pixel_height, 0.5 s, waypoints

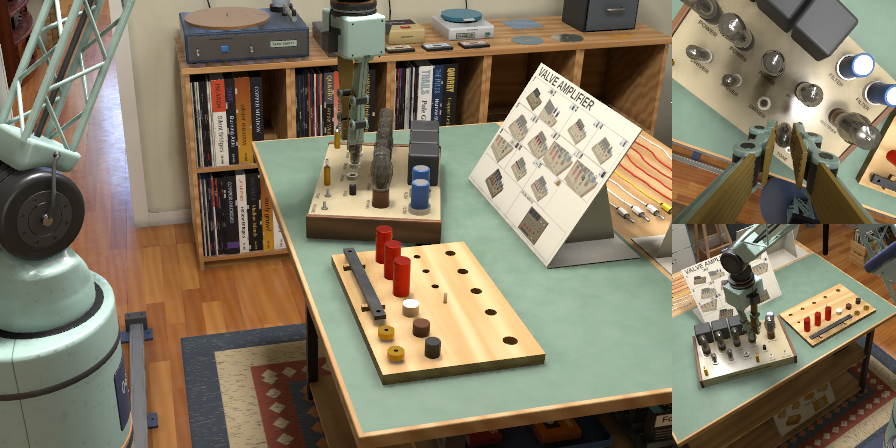R 32 631 1677, 0 100 -2, 44 -2 -90, 19. Camera 809, 0 45 89, 100 0 0

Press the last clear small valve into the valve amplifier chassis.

R352144128502500500481
